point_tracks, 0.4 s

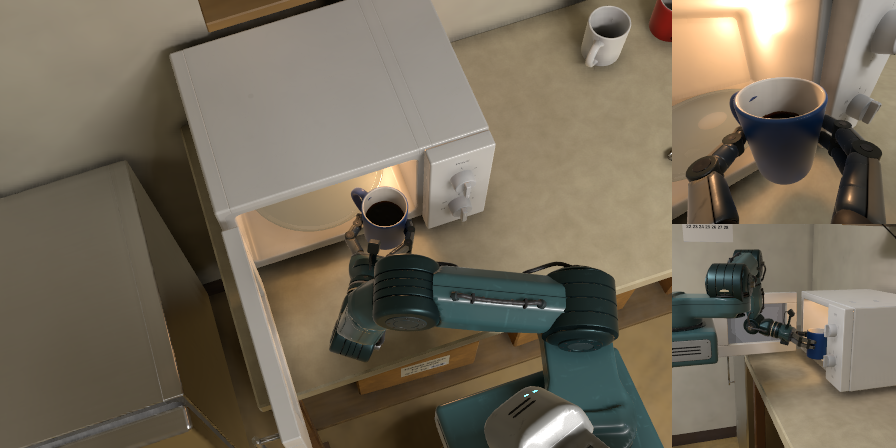R 82 1 1531, 24 -78 58, 97 18 -16, 68, tips 0 -43 122, 10 40 123, -10 39 123. Camera 1523, -7 -41 -91
0: (367.7, 281.1, 1.462)
1: (358.0, 219.2, 1.537)
2: (408.1, 228.6, 1.524)
3: (0.000, -0.043, 0.122)
4: (0.010, 0.040, 0.123)
5: (-0.010, 0.039, 0.123)

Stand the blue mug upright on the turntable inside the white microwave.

0: (345.0, 251.2, 1.486)
1: (331.6, 193.9, 1.561)
2: (373.2, 196.4, 1.553)
3: (0.000, -0.004, 0.112)
4: (0.010, 0.009, 0.117)
5: (-0.010, 0.009, 0.117)
